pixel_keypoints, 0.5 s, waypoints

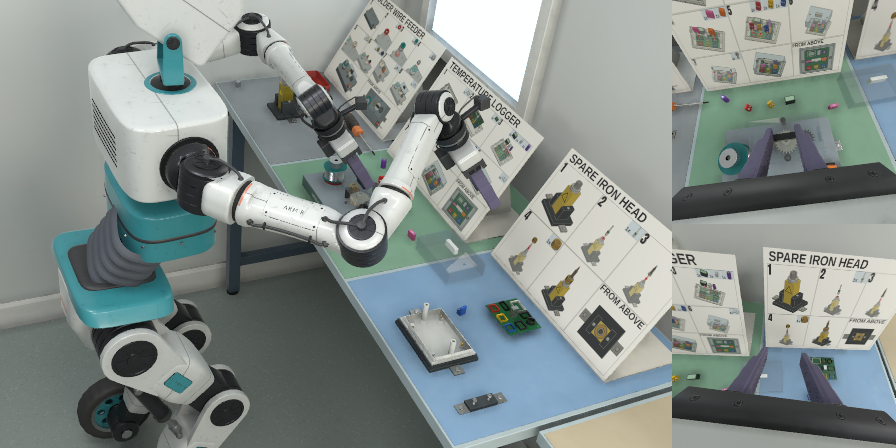R 310 -65 1769, 49 60 64, 29 58 -76, 60. L 65 -109 2012, 42 59 69, 39 57 -72, 39. Base. Camera 1172, 9 -81 -58

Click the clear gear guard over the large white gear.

R625396500 L504383502530440504521425500 B500500500
